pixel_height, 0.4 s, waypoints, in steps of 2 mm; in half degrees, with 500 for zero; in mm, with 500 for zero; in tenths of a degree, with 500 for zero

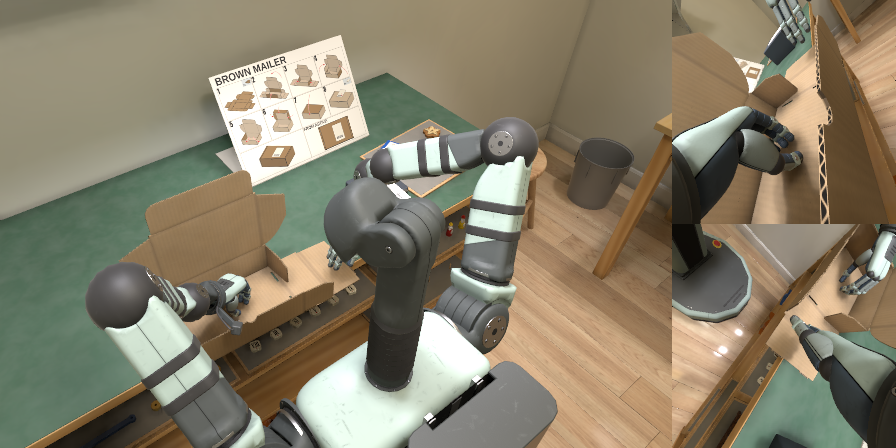R 80 877 831, 42 88 23, -80 48 -35, 25, tips 47 87 62, 22 121 81, 3 129 85, -15 122 82. L -194 935 712, 7 98 16, -37 18 -91, 16, tips 13 -24 104, 18 -53 105, 4 -53 105, -11 -53 102. Base. Camera 1753, 1 70 72, 100 -1 0

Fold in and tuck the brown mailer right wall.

R387271436495499500501t501499500m500500501r500500500 L239310403499500500521t498521501i500499500m500500500r500500500 B500500500
